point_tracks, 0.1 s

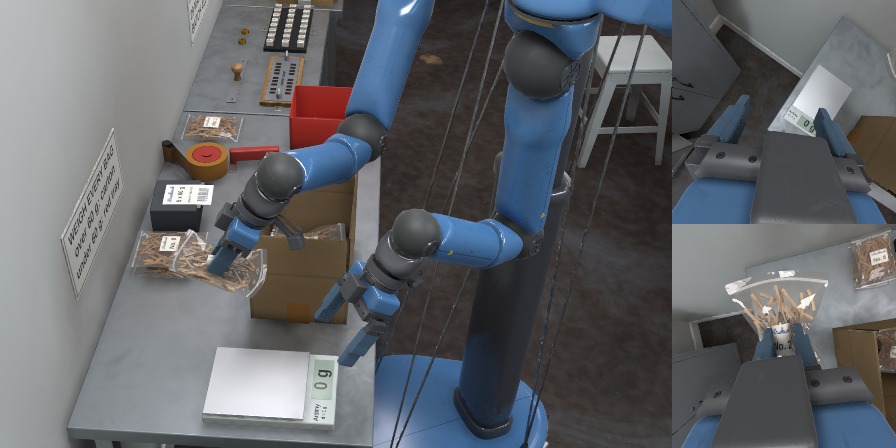R -205 64 1462, -52 63 58, 8 -63 77, 28. L 1 182 1355, -55 75 36, -37 -60 71, 94. Base. Camera 2112, 2 -77 -64
0: (249.5, 215.9, 1.393)
1: (215.5, 268.6, 1.444)
2: (220.7, 250.4, 1.481)
10: (377.2, 281.2, 1.312)
11: (322.9, 311.2, 1.396)
12: (348.5, 360.0, 1.315)
base: (0.000, 0.000, 0.000)

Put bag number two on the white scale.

0: (249.7, 214.7, 1.394)
1: (215.7, 267.3, 1.445)
2: (220.8, 249.5, 1.481)
10: (377.3, 280.0, 1.313)
11: (323.0, 310.0, 1.397)
12: (348.6, 358.9, 1.316)
base: (0.019, 0.040, 0.002)
